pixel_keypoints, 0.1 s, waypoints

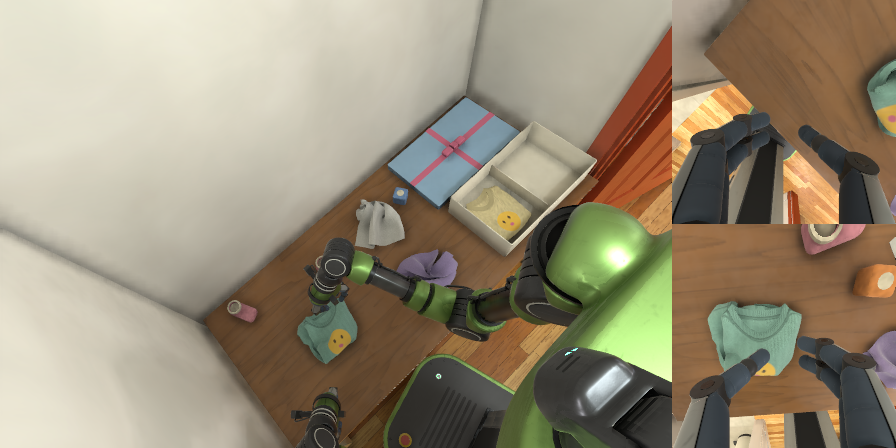R -11 220 1163, 16 42 89, 73 -66 18, 30, tips 0 -24 146, 12 23 147, -12 23 146. L -3 488 1052, 15 43 89, 6 -90 42, 31, tips 0 25 145, 12 -23 146, -12 -23 146. Base. Camera 1257, -15 -43 -89

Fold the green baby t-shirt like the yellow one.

R500578522499608519514587521t500499500i500500500m500500500 L490780500498763501497800498t500500500i500500499m500500500 B500500500
